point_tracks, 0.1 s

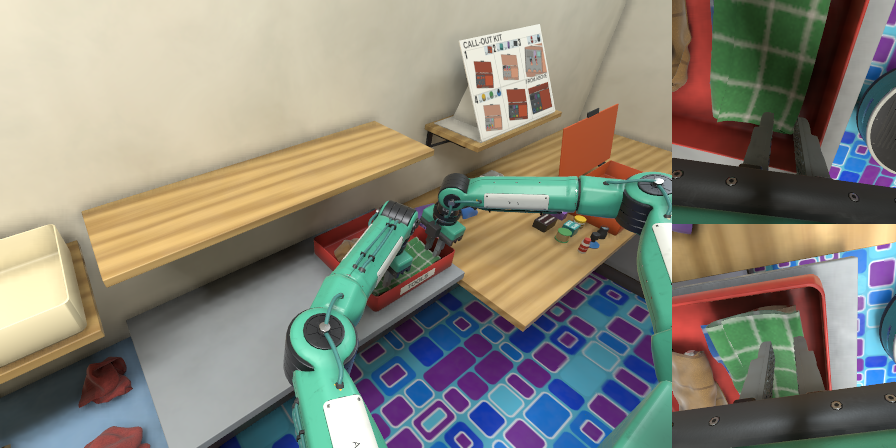R 273 70 1046, -8 71 70, 59 60 -55, 20. L 121 140 958, -7 72 70, 58 59 -56, 21. Base. Camera 1605, -1 -79 -61
0: (443.7, 217.0, 0.962)
1: (426.7, 243.4, 1.057)
2: (437.0, 252.3, 1.035)
10: (389.6, 245.9, 0.874)
11: (387.0, 282.5, 0.946)
12: (376.7, 271.9, 0.969)
base: (0.000, 0.000, 0.000)

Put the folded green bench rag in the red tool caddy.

0: (448.8, 212.6, 0.942)
1: (427.8, 236.5, 1.042)
2: (440.6, 248.5, 1.018)
10: (393.4, 241.6, 0.855)
11: (389.7, 279.0, 0.929)
12: (376.9, 265.1, 0.955)
